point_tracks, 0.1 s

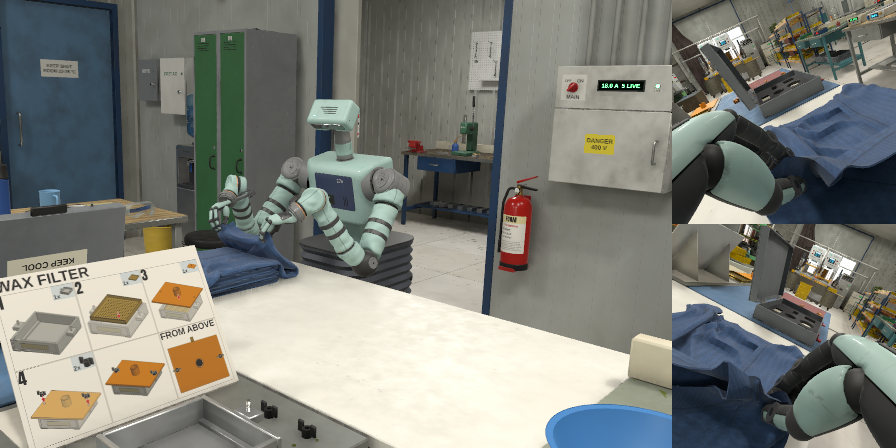R -387 15 2196, 13 95 -29, -63 -15 -76, 1, tips 12 32 104, 16 45 105, 3 45 104. L -224 47 2055, -51 82 26, 63 15 76, 1, tips 14 -34 103, 19 -47 105, 3 -49 104. Base. Camera 1386, 3 -98 -19
0: (217.3, 194.0, 2.231)
1: (222.2, 227.9, 2.204)
2: (217.5, 227.0, 2.188)
3: (0.012, 0.032, 0.104)
4: (0.016, 0.045, 0.105)
5: (0.003, 0.045, 0.104)
10: (282.2, 206.3, 2.024)
11: (266.1, 238.4, 2.063)
12: (261.3, 237.5, 2.047)
13: (0.014, -0.034, 0.103)
14: (0.019, -0.047, 0.105)
15: (0.003, -0.049, 0.104)
base: (0.000, 0.000, 0.000)

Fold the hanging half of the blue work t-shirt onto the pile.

0: (217.3, 194.0, 2.231)
1: (222.2, 227.8, 2.204)
2: (217.6, 227.0, 2.189)
3: (0.015, 0.049, 0.097)
4: (0.016, 0.034, 0.100)
5: (0.003, 0.041, 0.102)
10: (282.3, 206.2, 2.024)
11: (266.0, 238.4, 2.063)
12: (261.5, 237.5, 2.047)
13: (0.015, -0.049, 0.097)
14: (0.017, -0.035, 0.100)
15: (0.003, -0.045, 0.102)
base: (0.007, 0.001, 0.000)
